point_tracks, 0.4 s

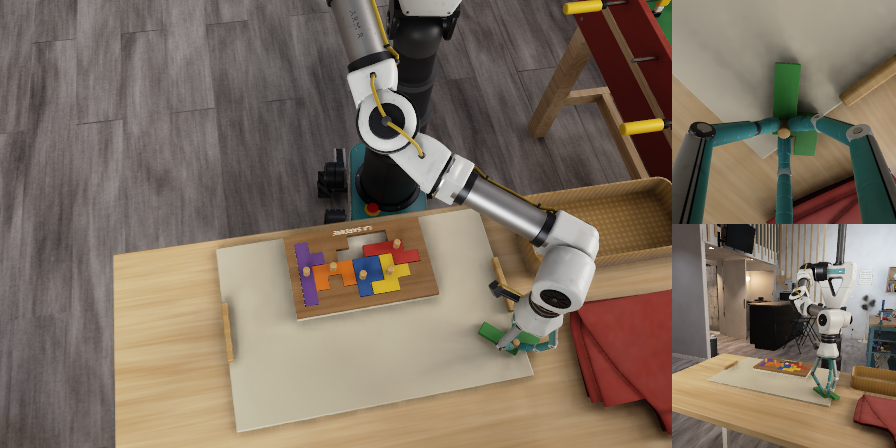R 349 232 1202, 0 50 87, 86 -44 25, 8, tips 0 -11 199, 9 6 199, -9 5 199. Base. Camera 1199, 3 -46 -89
0: (531.3, 319.6, 1.098)
1: (508.7, 345.5, 1.199)
2: (520.0, 338.4, 1.206)
3: (0.000, -0.011, 0.199)
4: (0.009, 0.006, 0.199)
5: (-0.009, 0.005, 0.199)
base: (0.000, 0.000, 0.000)

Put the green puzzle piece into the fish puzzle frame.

0: (535.2, 315.7, 1.080)
1: (510.6, 343.2, 1.179)
2: (524.7, 334.3, 1.188)
3: (0.000, 0.008, 0.192)
4: (-0.014, -0.009, 0.187)
5: (0.015, -0.008, 0.188)
